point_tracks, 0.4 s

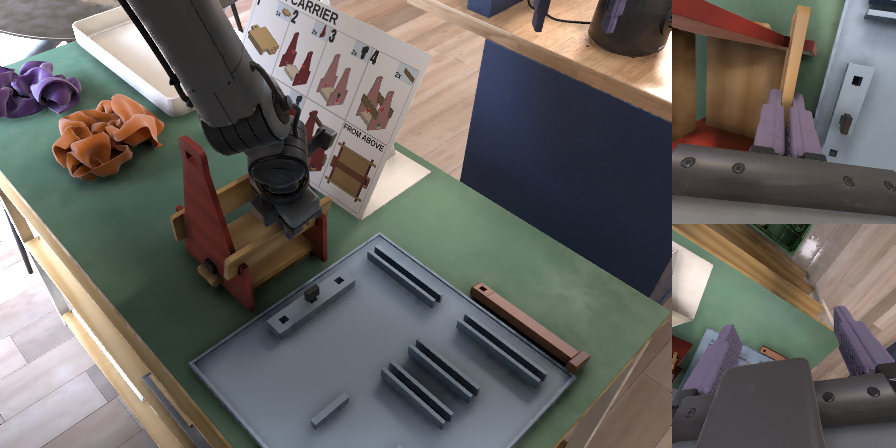R 356 -303 941, 0 71 70, 100 3 -3, 94. L -68 1 929, 0 42 91, 66 68 -32, 8. Base. Camera 1628, 0 -71 -70
0: (595.9, -62.3, 0.857)
1: (534.2, 19.6, 0.943)
2: (611.2, 21.1, 0.939)
10: (282.6, 184.9, 0.821)
11: (295.1, 230.2, 0.925)
12: (283.2, 217.4, 0.934)
base: (0.000, 0.000, 0.000)

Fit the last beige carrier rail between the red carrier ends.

0: (596.2, -62.3, 0.857)
1: (534.5, 19.6, 0.943)
2: (611.5, 21.1, 0.939)
10: (278.6, 183.0, 0.826)
11: (294.5, 230.9, 0.927)
12: (285.9, 222.4, 0.935)
